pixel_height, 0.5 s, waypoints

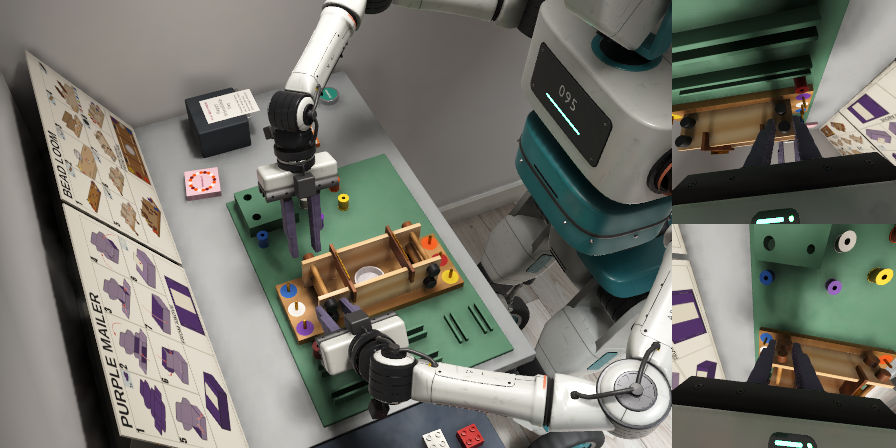R -56 1020 777, 6 94 -33, 92 7 37, 31. L -4 1030 648, -31 57 76, -93 0 -38, 33. Base. Camera 1114, 0 78 63, 100 0 0

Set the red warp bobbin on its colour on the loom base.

R305232094504505500500 L335315093496500498500 B500500500
